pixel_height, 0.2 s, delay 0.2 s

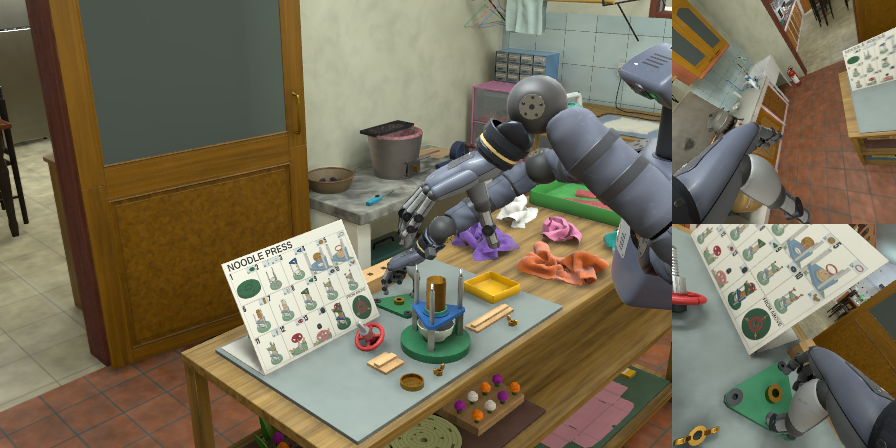R 148 922 1777, -4 100 2, -97 -4 24, 39, tips 15 10 124, 15 85 125, 6 44 74, -10 41 66, -21 39 59. L 148 399 931, 0 100 0, 97 0 -26, 96, tips 15 12 123, 21 -106 124, 4 -106 125, -13 -107 122, -28 -104 102. Base. Camera 978, -1 37 93, 100 3 0

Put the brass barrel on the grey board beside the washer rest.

R403265147499500500502t500498500i500500500m500500499r500500499l500500499 L450237579 B500500500
